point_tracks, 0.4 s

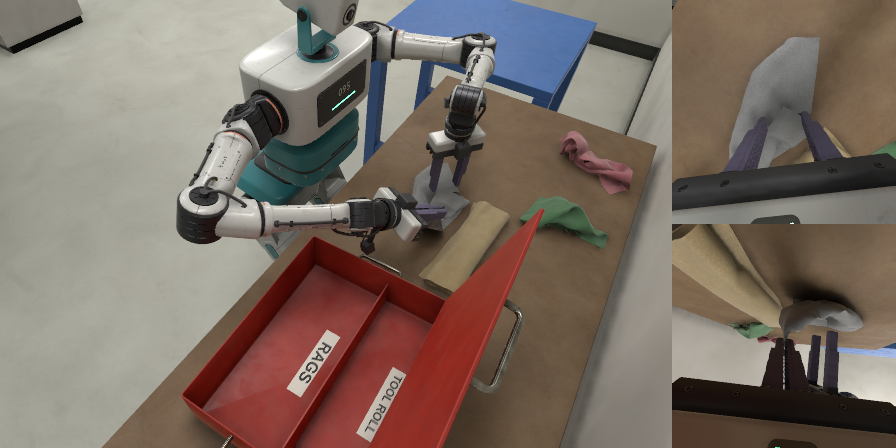R 243 -28 1079, 76 -4 64, -50 -66 56, 3. L 287 -108 1207, 0 64 77, 96 -22 19, 56. Base. Camera 904, 1 -65 -76
0: (404.1, 212.5, 1.002)
1: (441.2, 214.3, 1.072)
2: (434.9, 207.9, 1.085)
10: (452.9, 147.2, 1.115)
11: (457.0, 179.3, 1.214)
12: (430.6, 185.2, 1.200)
base: (0.000, 0.000, 0.000)

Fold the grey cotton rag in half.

0: (404.1, 212.4, 1.002)
1: (440.9, 214.0, 1.073)
2: (435.1, 208.0, 1.085)
10: (449.9, 147.0, 1.117)
11: (457.3, 180.6, 1.210)
12: (430.1, 184.1, 1.206)
